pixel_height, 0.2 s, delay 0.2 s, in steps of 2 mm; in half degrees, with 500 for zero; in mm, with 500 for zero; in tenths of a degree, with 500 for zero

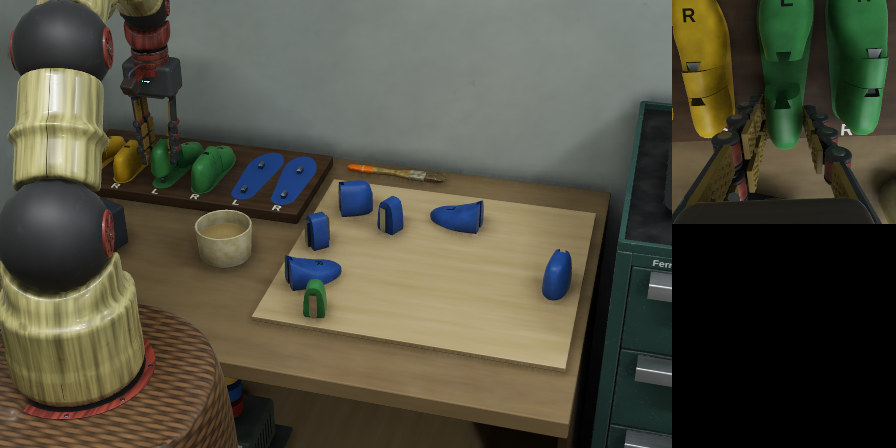R -339 959 1791, -1 100 0, 96 1 -28, 34. Base. Camera 1822, -1 53 85, 100 2 0

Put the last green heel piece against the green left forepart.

R161155427500503500466 B500500500
